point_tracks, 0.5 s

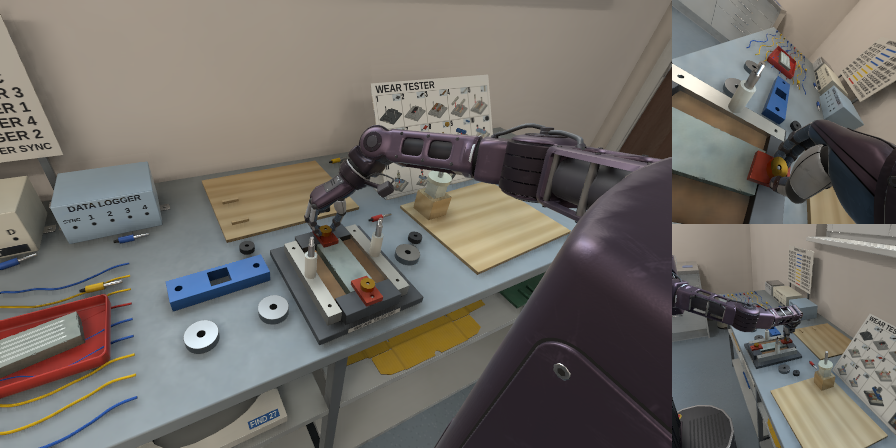R -22 9 716, -6 79 61, -98 7 -20, 16, tips 10 24 104, 20 54 105, 5 52 105, -8 34 49, -18 33 45. Base. Camera 514, 7 -79 -61
0: (327.6, 177.2, 0.643)
1: (333.1, 226.8, 0.720)
2: (315.9, 228.1, 0.713)
3: (0.010, 0.024, 0.104)
4: (0.020, 0.054, 0.105)
5: (0.005, 0.052, 0.105)
6: (-0.008, 0.034, 0.049)
7: (-0.018, 0.033, 0.045)
base: (0.000, 0.000, 0.000)

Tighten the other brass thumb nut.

0: (327.6, 176.9, 0.643)
1: (329.2, 228.2, 0.715)
2: (319.7, 226.7, 0.717)
3: (0.019, 0.054, 0.090)
4: (0.018, 0.038, 0.099)
5: (0.004, 0.039, 0.098)
6: (-0.008, 0.035, 0.048)
7: (-0.017, 0.034, 0.043)
